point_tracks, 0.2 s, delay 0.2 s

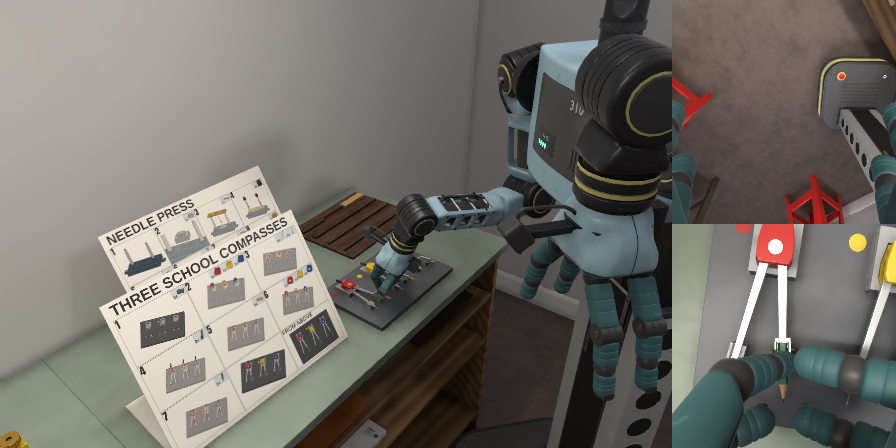R 102 139 1246, -27 71 65, 54 -45 71, 0, tips 1 0 133, 19 13 106, -19 13 106, -19 -13 105. L 225 94 503, 5 86 51, -17 -49 85, 112, tips 19 66 131, 19 -66 131, -19 -66 131, -19 66 131. Base. Camera 814, -5 -86 -51
0: (398.4, 248.6, 1.168)
1: (378.1, 286.9, 1.239)
2: (382.3, 282.2, 1.254)
3: (0.001, 0.000, 0.133)
4: (0.019, 0.013, 0.106)
5: (-0.019, 0.013, 0.106)
6: (-0.019, -0.013, 0.105)
10: (607.1, 211.7, 0.442)
11: (545.1, 283.6, 0.559)
12: (625.0, 378.8, 0.447)
13: (0.019, 0.066, 0.131)
14: (0.019, -0.066, 0.131)
15: (-0.019, -0.066, 0.131)
16: (-0.019, 0.066, 0.131)
base: (0.000, 0.000, 0.000)

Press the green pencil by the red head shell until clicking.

0: (398.1, 250.4, 1.169)
1: (377.8, 288.4, 1.241)
2: (382.1, 283.7, 1.255)
3: (0.001, 0.000, 0.132)
5: (-0.019, 0.012, 0.105)
6: (-0.019, -0.012, 0.106)
10: (607.1, 211.9, 0.442)
11: (544.9, 283.8, 0.559)
12: (624.9, 379.0, 0.447)
